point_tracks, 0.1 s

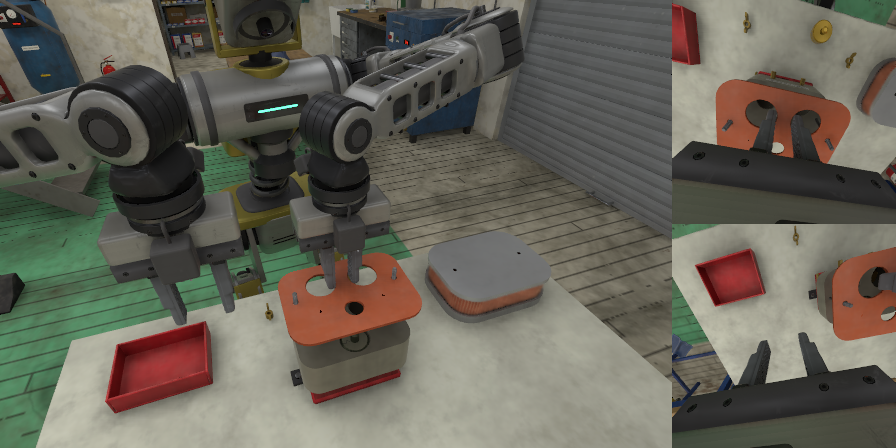R -144 88 389, 4 81 59, 95 -21 23, 40. L 8 70 488, 3 81 59, 96 -20 22, 22. Base. Camera 521, -3 -81 -59
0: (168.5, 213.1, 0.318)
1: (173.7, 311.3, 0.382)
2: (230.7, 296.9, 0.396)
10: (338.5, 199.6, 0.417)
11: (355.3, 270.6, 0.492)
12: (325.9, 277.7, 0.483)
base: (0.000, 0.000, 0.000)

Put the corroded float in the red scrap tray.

0: (176.8, 211.7, 0.320)
1: (180.6, 309.8, 0.384)
2: (237.2, 295.6, 0.397)
10: (339.5, 179.5, 0.402)
11: (348.9, 257.7, 0.475)
12: (334.4, 261.1, 0.471)
